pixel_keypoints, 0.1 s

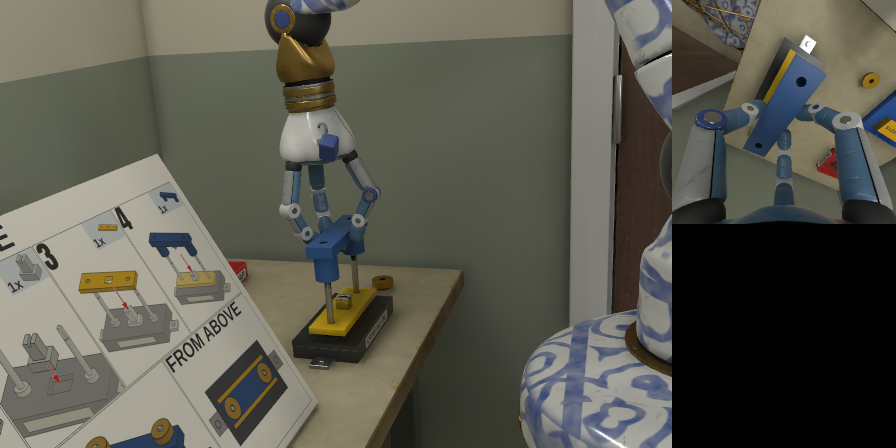R -7 9 938, 14 96 25, -93 4 36, 34, tips 0 -31 147, 18 11 144, -19 11 144. Base. Camera 408, -7 -96 -29

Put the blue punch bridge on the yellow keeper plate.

R478366501508512504479514498t500516494i499490497m501489497 B500500500
